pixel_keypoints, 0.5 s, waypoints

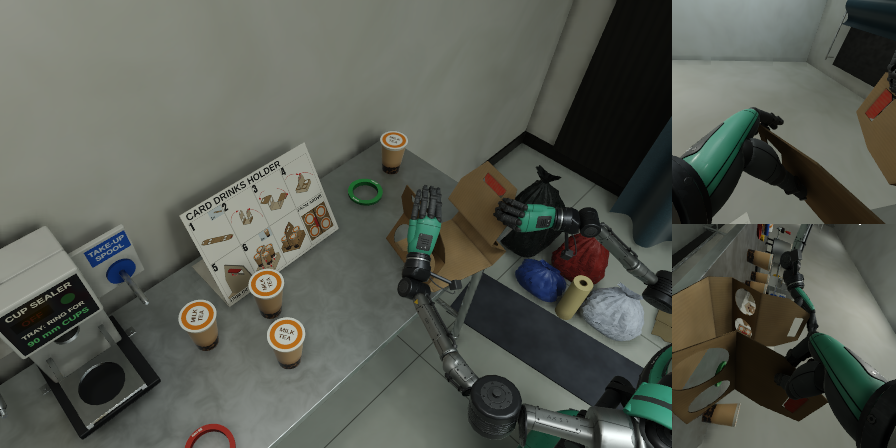R 450 -30 1390, -65 -34 68, -76 26 -60, 0, tips 16 40 123, 21 51 126, 6 49 125, -12 46 121, -27 49 109. L 239 -38 1309, 8 -62 78, -20 76 62, 96, tips 15 13 123, 21 -106 124, 4 -106 125, -13 -107 122, -28 -104 102. Base. Camera 1233, 1 -65 -76

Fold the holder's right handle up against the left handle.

R695510501657484498652489499t502534480i497477488m499490494r501497499l500500500 L605496516589489516607434528t500499500i500500500m500500500r500500500l500501500 B500500500
